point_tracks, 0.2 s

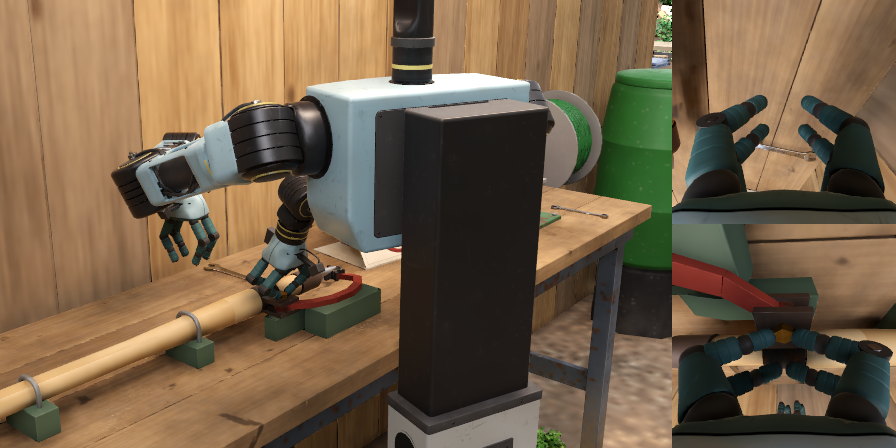R -118 135 1612, -26 83 49, -66 22 -72, 13, tips 19 -15 109, 19 14 109, -19 9 106, -19 -9 106. L -299 62 1731, 2 95 30, -91 -11 39, 34, tips 19 25 131, 19 -25 131, -19 -25 131, -19 25 131. Base. Camera 681, 0 -96 -30
0: (287.6, 241.9, 1.553)
1: (279.2, 291.1, 1.624)
2: (267.0, 295.9, 1.600)
3: (0.019, -0.015, 0.109)
4: (0.019, 0.014, 0.109)
5: (-0.019, 0.009, 0.106)
6: (-0.019, -0.009, 0.106)
10: (185.0, 197.0, 1.695)
11: (178.1, 251.8, 1.741)
12: (200.4, 255.0, 1.720)
13: (0.019, 0.025, 0.131)
14: (0.019, -0.025, 0.131)
15: (-0.019, -0.025, 0.131)
16: (-0.019, 0.025, 0.131)
base: (0.000, 0.000, 0.000)

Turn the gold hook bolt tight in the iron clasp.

0: (287.8, 242.3, 1.553)
1: (277.2, 292.5, 1.619)
2: (269.7, 295.4, 1.605)
3: (0.019, -0.012, 0.108)
4: (0.019, 0.012, 0.107)
5: (-0.019, 0.010, 0.107)
6: (-0.019, -0.011, 0.107)
10: (185.1, 197.0, 1.695)
11: (178.2, 251.8, 1.742)
12: (200.6, 255.0, 1.720)
13: (0.019, 0.026, 0.131)
14: (0.019, -0.026, 0.131)
